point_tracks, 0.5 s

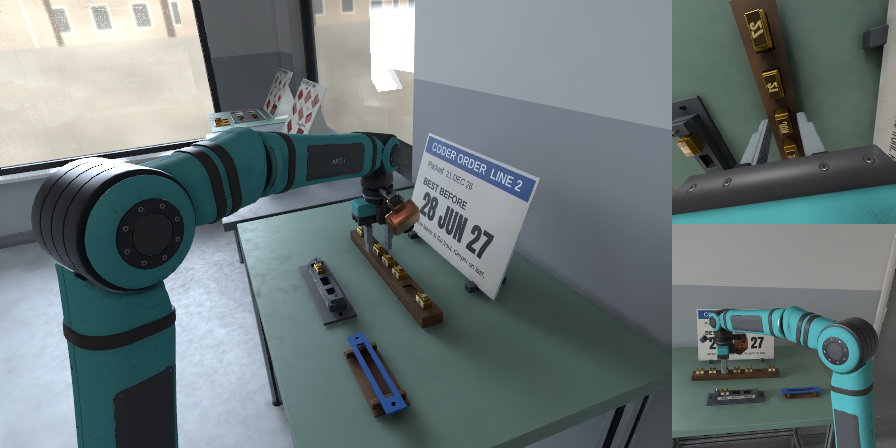R 101 51 938, 7 89 45, 95 -20 25, 36. Camera 524, -7 -89 -45
0: (376.7, 197.7, 0.885)
1: (366.9, 247.3, 0.931)
2: (388.9, 242.1, 0.945)

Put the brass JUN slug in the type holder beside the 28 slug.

0: (377.1, 198.3, 0.884)
1: (373.6, 246.2, 0.936)
2: (382.6, 244.0, 0.941)
